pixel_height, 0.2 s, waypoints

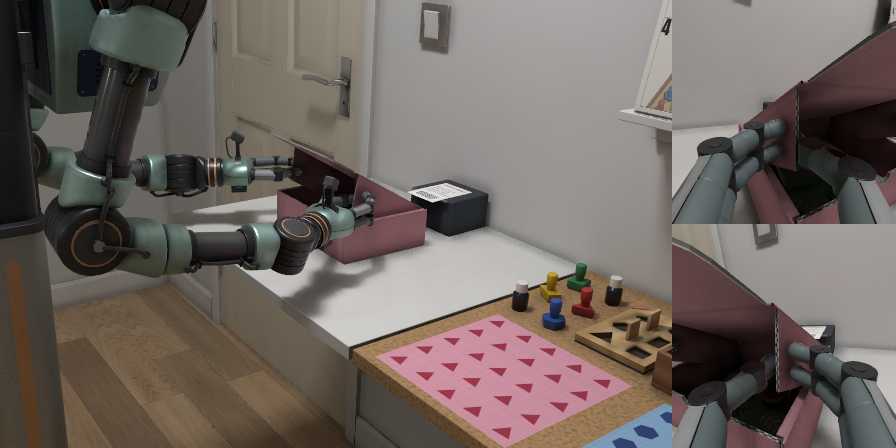R 54 447 1316, 48 -3 88, 88 6 -48, 9, tips 0 -13 146, 12 12 147, -12 13 146. L -68 447 1503, 99 -3 10, 10 -5 -99, 1, tips 0 11 146, 12 -7 146, -12 -8 147. Base. Camera 561, 1 35 94, 100 -3 0

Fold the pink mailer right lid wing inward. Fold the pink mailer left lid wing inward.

R357201113500500500533t500485500i500521500m500521500 L295170112499501501499t500488494i500503499m500512495 B500499500
